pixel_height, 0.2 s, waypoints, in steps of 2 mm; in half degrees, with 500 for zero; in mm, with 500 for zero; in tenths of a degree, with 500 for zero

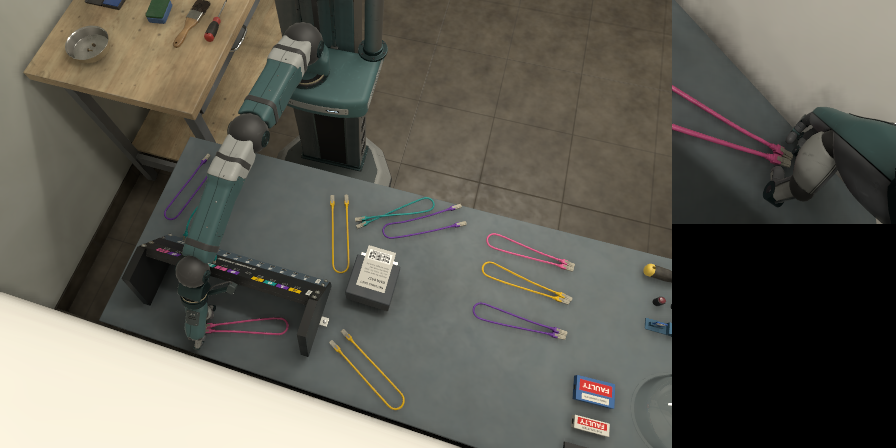R -410 1240 213, -3 99 10, -27 9 -96, 26, tips 16 18 106, 17 75 108, 6 43 75. Base. Camera 2090, -5 93 38, 100 5 0

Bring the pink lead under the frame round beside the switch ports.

R207326425t500500500i500500500m500500499
